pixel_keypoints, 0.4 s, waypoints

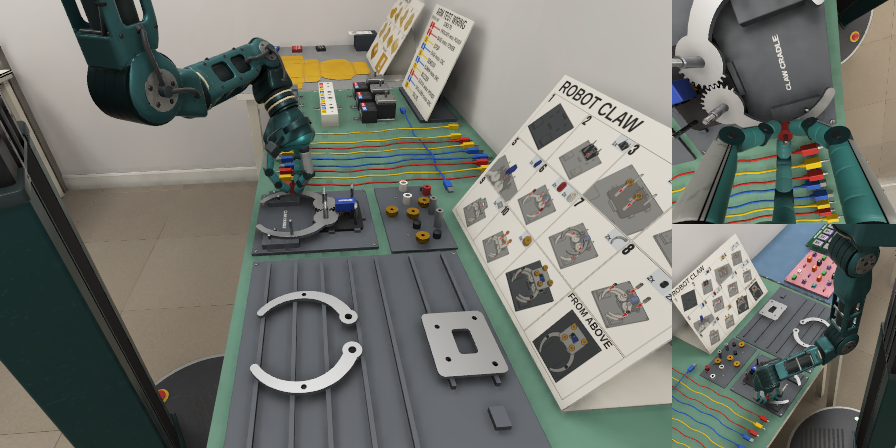R -87 -82 816, 2 81 58, -74 -38 56, 11, tips 0 -13 152, 13 8 151, -12 7 152. Base. Camera 446, -2 -81 -58

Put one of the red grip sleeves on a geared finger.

R452358500464445498451435502t500499500i501501500m499501500 B500500500
